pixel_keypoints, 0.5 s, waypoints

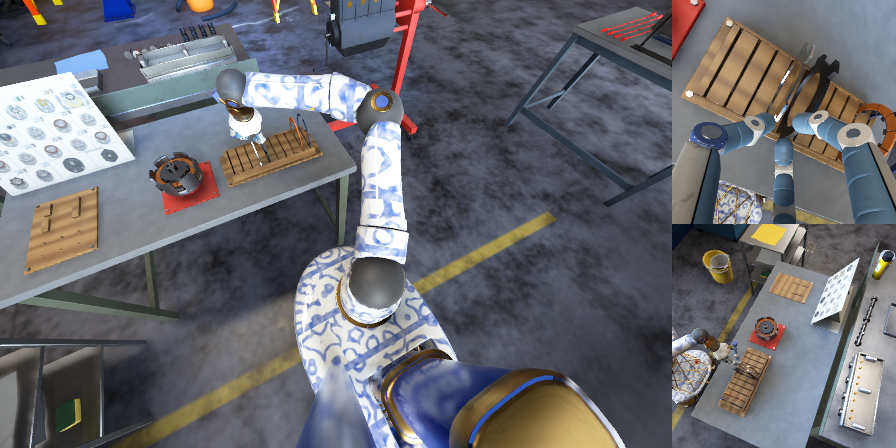R -282 -295 742, -23 2 97, 89 -39 22, 19, tips 0 -18 147, 15 9 147, -15 9 146. Base. Camera 689, 0 -47 -88

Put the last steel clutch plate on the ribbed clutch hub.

R410351567409377556422369558t500500500i500500500m500500500 B500500500
